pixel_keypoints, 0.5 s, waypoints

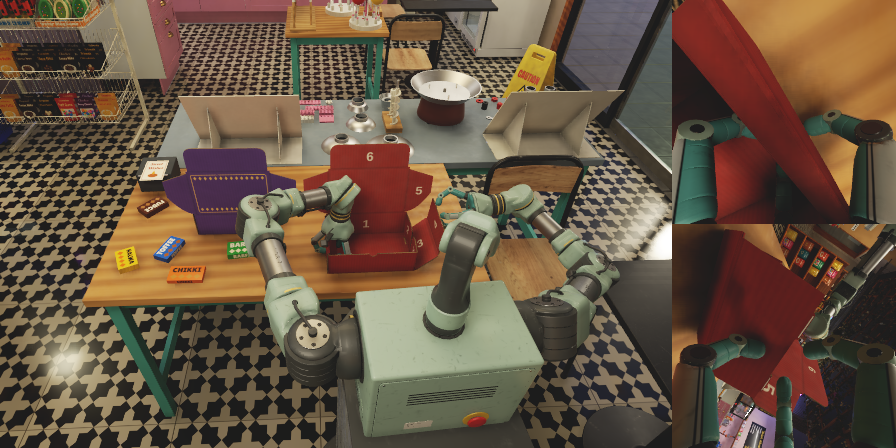R 294 -30 1280, -99 15 5, -14 -73 -67, 46, tips 0 -31 135, 27 15 133, -27 15 133. L -6 88 1366, -11 74 67, -99 -4 -13, 41, tips 0 32 132, 23 -13 130, -23 -14 130. Base. Camera 985, 1 -74 -67

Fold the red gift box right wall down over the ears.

R637473499595494497597468497t500499499i500500500m500500500 L502502503486543502509545503t500498500i502499502m497498502 B500500500
